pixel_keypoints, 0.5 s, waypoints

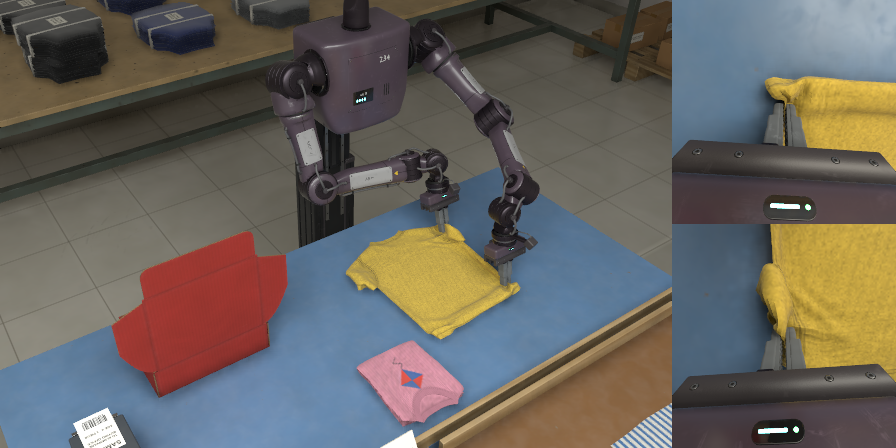R 323 10 2191, 18 91 36, -83 34 -44, 4. L 466 155 2009, 11 90 43, -83 32 -46, 2. Base. Camera 1350, -1 -80 -60

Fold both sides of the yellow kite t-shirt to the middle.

R591444485602495486598500489 L657523488661579491665576489 B500500500
